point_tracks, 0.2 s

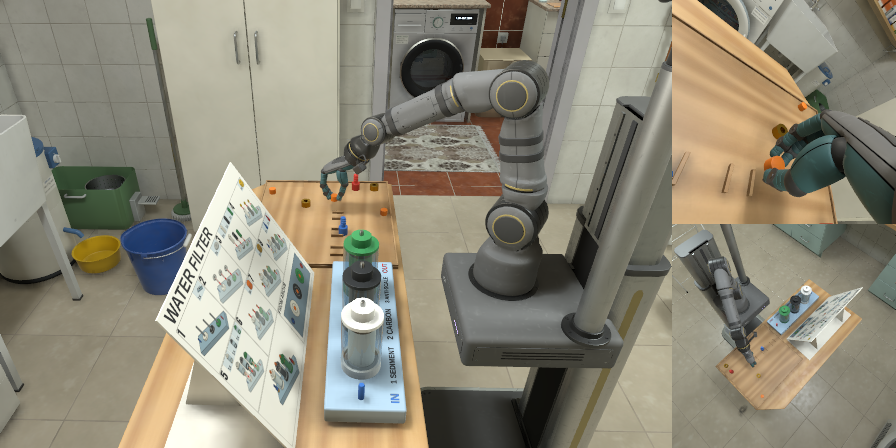R -4 -71 1252, 1 84 54, -89 -25 39, 11, tips 13 27 104, 20 51 105, 6 51 105. Base. Camera 684, 0 -84 -55
0: (333.2, 149.6, 1.187)
1: (339.2, 195.7, 1.246)
2: (328.0, 192.8, 1.258)
3: (0.013, 0.027, 0.104)
4: (0.020, 0.051, 0.105)
5: (0.006, 0.051, 0.105)
base: (0.000, 0.000, 0.000)

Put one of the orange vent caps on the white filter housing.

0: (320.2, 146.9, 1.122)
1: (325.1, 194.9, 1.183)
2: (317.5, 193.2, 1.190)
3: (0.013, 0.034, 0.102)
4: (0.019, 0.047, 0.104)
5: (0.005, 0.047, 0.104)
